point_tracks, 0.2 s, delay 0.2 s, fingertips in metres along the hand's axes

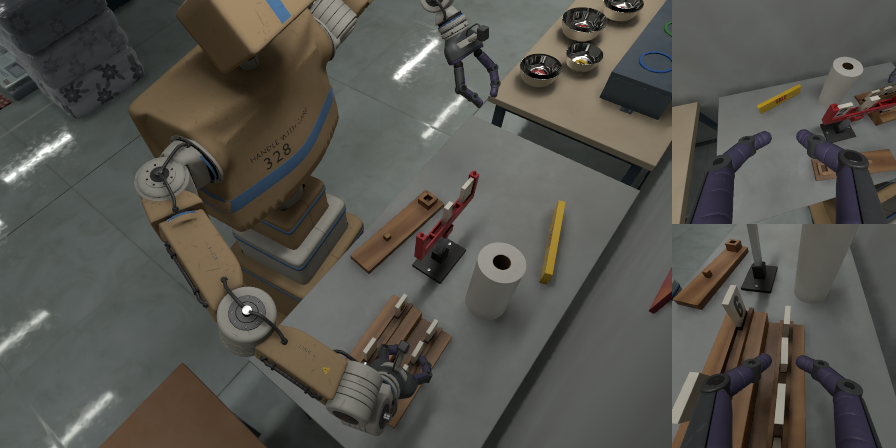R 158 274 956, 47 -13 87, 82 43 -38, 27, tips 0 -22 146, 0 21 146. L 331 -284 1018, 50 83 24, -79 55 -27, 28, tips 0 23 146, 0 -22 146. Base. Camera 1706, -10 -55 -83
0: (390.1, 379.0, 0.851)
1: (401.1, 348.6, 0.965)
2: (421.2, 360.7, 0.947)
3 thumb: (0.000, -0.022, 0.146)
4 index: (0.000, 0.021, 0.146)
10: (460.9, 44.5, 0.989)
11: (476.7, 100.0, 1.012)
12: (491.9, 89.6, 1.025)
13 thumb: (0.000, 0.023, 0.146)
14 index: (0.000, -0.022, 0.146)
base: (0.000, 0.000, 0.000)

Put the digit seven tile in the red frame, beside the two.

0: (395.1, 374.7, 0.879)
1: (408.2, 347.3, 0.990)
2: (421.5, 355.3, 0.978)
3 thumb: (0.000, -0.012, 0.146)
4 index: (0.000, 0.014, 0.146)
10: (460.9, 44.5, 0.989)
11: (476.6, 100.0, 1.011)
12: (491.9, 89.5, 1.025)
14 index: (0.000, -0.022, 0.147)
